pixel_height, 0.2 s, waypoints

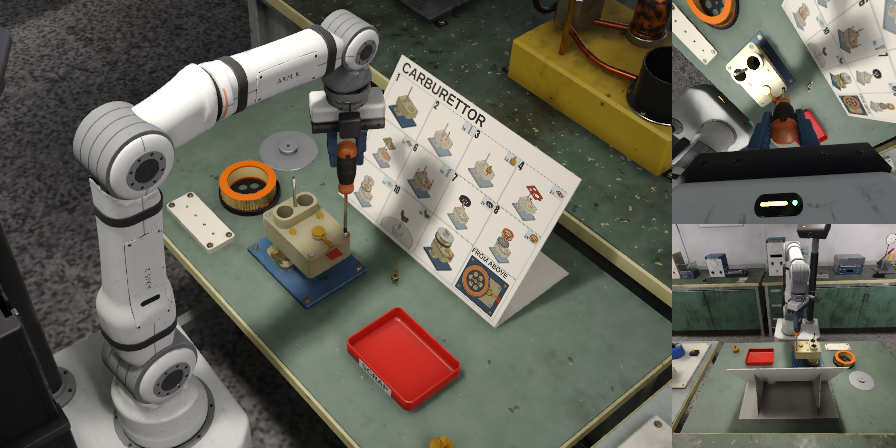R 14 1012 1086, 0 100 -1, 99 0 11, 31. Base. Camera 1292, 0 73 68, 100 0 0

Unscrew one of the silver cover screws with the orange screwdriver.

R344157278501437501469 B500500500
